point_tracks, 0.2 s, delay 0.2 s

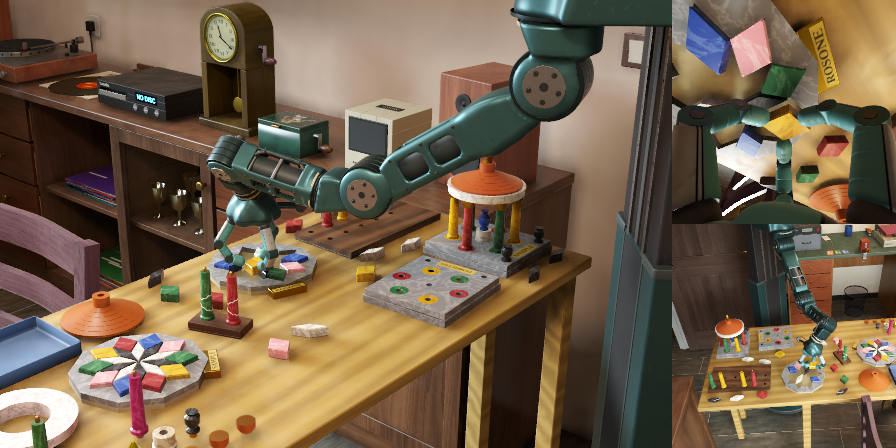R -152 78 1799, 0 93 37, -45 33 -83, 35, tips 0 -26 136, 22 13 136, -23 13 136. Base. Camera 1615, 0 -93 -37
0: (252.4, 204.7, 1.755)
1: (261.9, 259.1, 1.822)
2: (246.6, 269.9, 1.776)
3: (0.000, -0.026, 0.136)
4: (0.022, 0.013, 0.136)
5: (-0.023, 0.013, 0.136)
base: (0.000, 0.000, 0.000)

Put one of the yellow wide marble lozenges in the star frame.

0: (252.9, 211.3, 1.758)
1: (260.5, 266.8, 1.819)
2: (249.1, 274.8, 1.786)
3: (0.000, -0.023, 0.134)
4: (0.016, 0.009, 0.133)
5: (-0.016, 0.010, 0.133)
